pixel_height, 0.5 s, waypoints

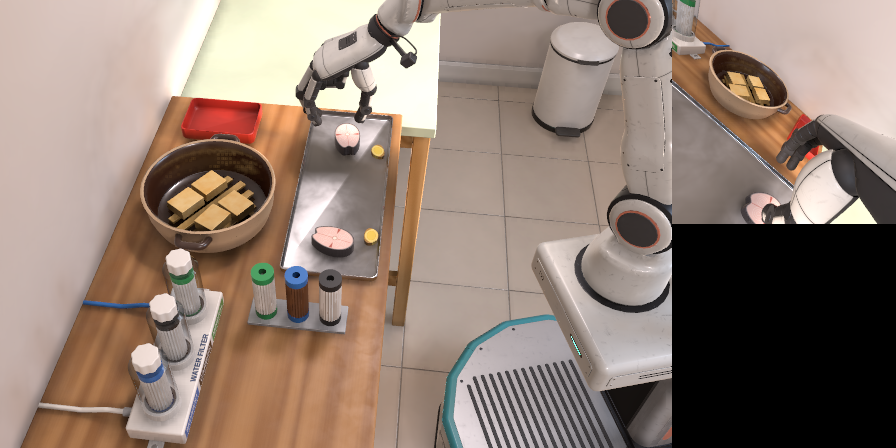R 12 946 1151, -1 100 2, -100 -1 0, 65, tips 22 23 177, 33 109 178, 9 109 177, -14 57 93, -30 56 84. Base. Camera 1048, 1 74 67, 100 -1 0

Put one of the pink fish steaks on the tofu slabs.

R350125056500492499501t500500500i500501501m500500500r500500501l500500500 B500500500
